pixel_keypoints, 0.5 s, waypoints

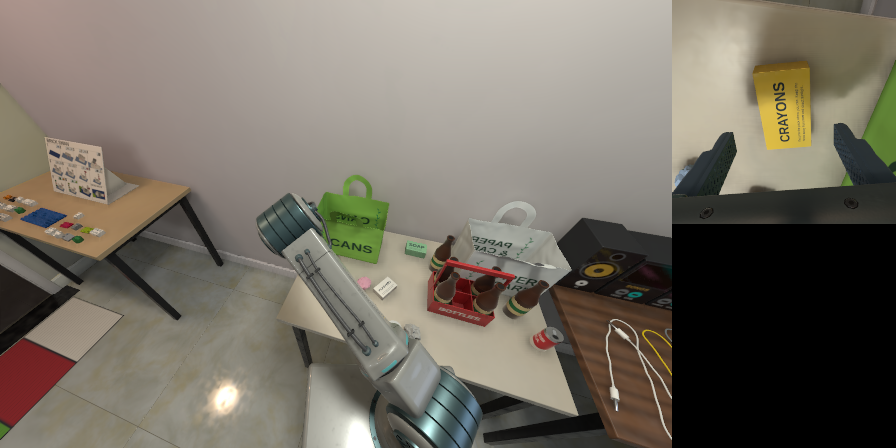R -60 151 915, 21 72 66, 9 -69 72, 83. Base. Head 1 44. Camera 1529, 0 -72 -69

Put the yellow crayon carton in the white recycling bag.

R478537539484581538488550535 B500500500
